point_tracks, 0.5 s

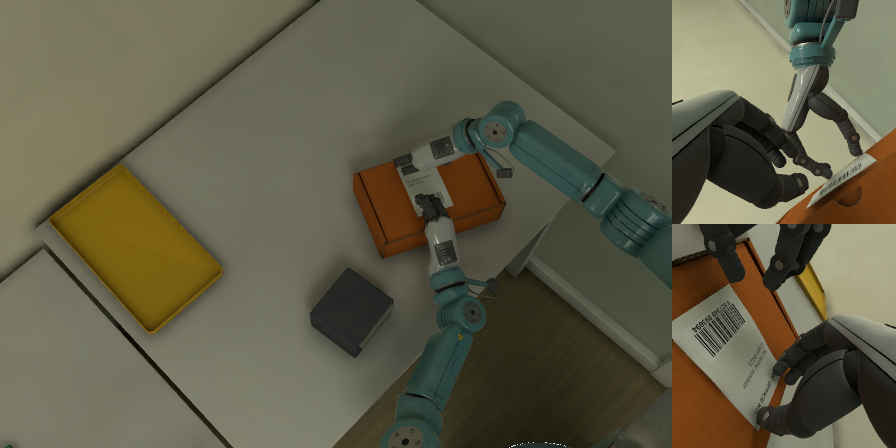R 164 -120 1497, -17 6 98, -94 28 -18, 35, tips 14 21 124, 21 71 125, 4 72 125. L 171 -31 1432, -26 -58 77, 15 76 63, 18, tips 16 -30 124, 21 -63 125, 4 -63 125. Base. Camera 2180, -1 -40 -92
0: (436.1, 153.3, 1.379)
1: (430.6, 158.7, 1.502)
2: (404.9, 166.0, 1.492)
3: (0.014, 0.021, 0.124)
4: (0.021, 0.071, 0.125)
5: (0.004, 0.072, 0.125)
10: (449.0, 245.1, 1.340)
11: (425.9, 214.7, 1.444)
12: (424.5, 199.0, 1.420)
13: (0.016, -0.030, 0.124)
14: (0.021, -0.063, 0.125)
15: (0.004, -0.063, 0.125)
base: (0.000, 0.000, 0.000)

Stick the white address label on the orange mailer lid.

0: (441.8, 167.8, 1.372)
1: (435.3, 172.4, 1.495)
2: (409.9, 180.7, 1.484)
3: (0.015, 0.022, 0.124)
4: (0.022, 0.069, 0.125)
5: (0.004, 0.071, 0.125)
10: (373.2, 243.4, 1.278)
11: (358.5, 210.8, 1.383)
12: (356.5, 194.1, 1.359)
13: (0.015, -0.030, 0.124)
